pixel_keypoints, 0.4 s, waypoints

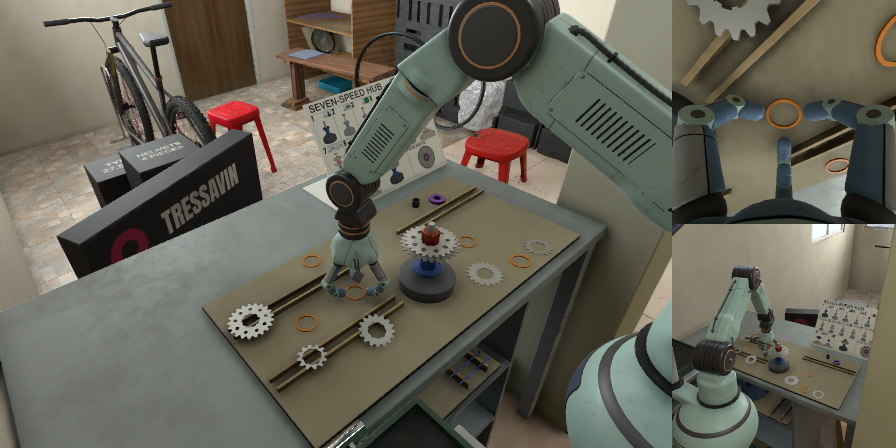R 40 135 923, 4 81 58, -88 -25 41, 47, tips 0 -32 133, 27 16 133, -27 16 133. Base. Camera 1490, -4 -81 -58

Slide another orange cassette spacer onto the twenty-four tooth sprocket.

R517535507535609506503593508t500500500i500500501m501500499 B500500500
